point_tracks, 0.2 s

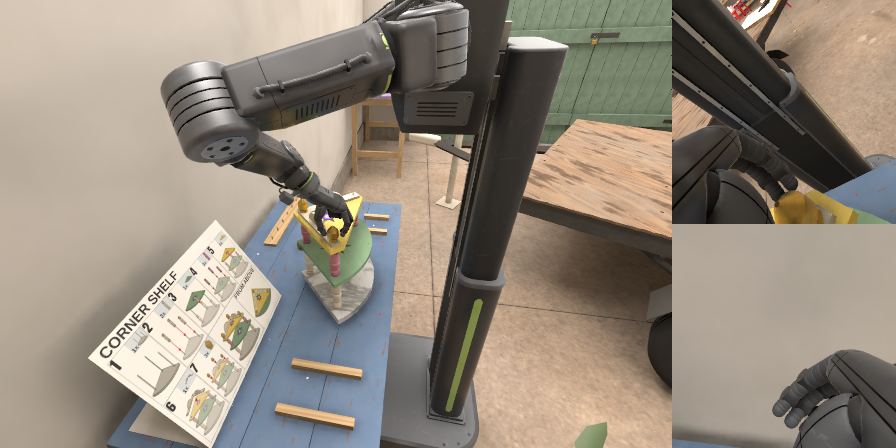R -75 -429 1116, -21 97 8, -89 -23 41, 30, tips 13 18 104, 17 61 105, 3 60 105, -10 61 102, -24 62 92. L -6 17 778, 4 84 55, -100 6 -2, 31, tips 13 -18 104, 20 -61 106, 5 -61 105, -9 -34 52, -19 -33 47. Base. Camera 729, -4 -83 -55
0: (320.4, 60.7, 1.106)
1: (319.5, 97.1, 1.106)
2: (306.7, 96.0, 1.126)
3: (0.013, 0.018, 0.104)
4: (0.017, 0.061, 0.105)
5: (0.003, 0.060, 0.105)
6: (-0.010, 0.061, 0.102)
7: (-0.024, 0.062, 0.092)
10: (329.7, 184.6, 0.712)
11: (321.6, 230.9, 0.777)
12: (343.0, 229.6, 0.778)
13: (0.013, -0.018, 0.104)
14: (0.020, -0.061, 0.106)
15: (0.005, -0.061, 0.105)
16: (-0.009, -0.034, 0.052)
17: (-0.019, -0.033, 0.047)
base: (0.000, 0.000, 0.000)

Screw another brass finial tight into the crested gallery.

0: (320.5, 60.7, 1.106)
1: (319.5, 97.1, 1.106)
2: (306.7, 96.0, 1.127)
6: (-0.010, 0.060, 0.102)
10: (329.9, 185.0, 0.711)
11: (323.7, 234.4, 0.766)
12: (341.1, 226.6, 0.789)
16: (-0.009, -0.034, 0.053)
17: (-0.018, -0.033, 0.048)
